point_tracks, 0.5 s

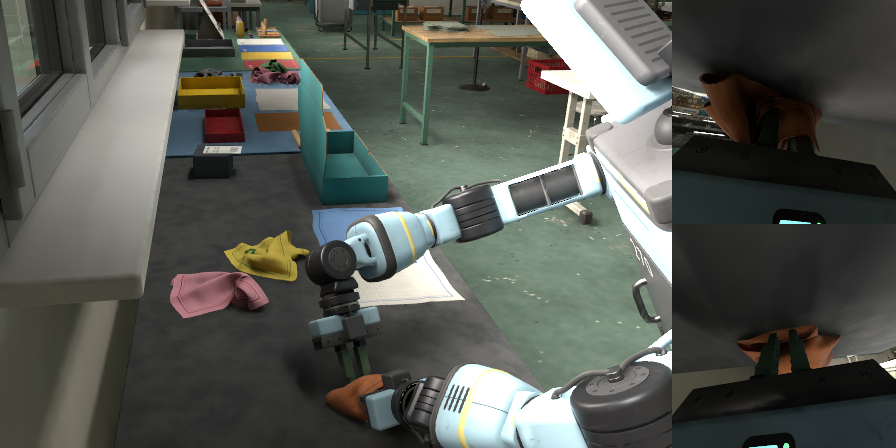R 39 267 1135, 23 96 -15, 90 -16 41, 15. L 61 277 1098, -38 15 91, -90 17 -40, 15. Base. Camera 710, 2 -92 -40
0: (341.7, 313.6, 1.152)
1: (349.3, 387.5, 1.127)
2: (368.0, 382.2, 1.142)
10: (408.9, 402.9, 0.989)
11: (363.2, 399.2, 1.091)
12: (382.5, 393.2, 1.105)
base: (0.000, 0.000, 0.000)

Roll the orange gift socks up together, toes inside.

0: (340.2, 308.3, 1.153)
1: (347.8, 382.1, 1.128)
2: (366.5, 376.8, 1.142)
10: (408.7, 403.3, 0.989)
11: (363.1, 399.7, 1.091)
12: (382.3, 393.6, 1.105)
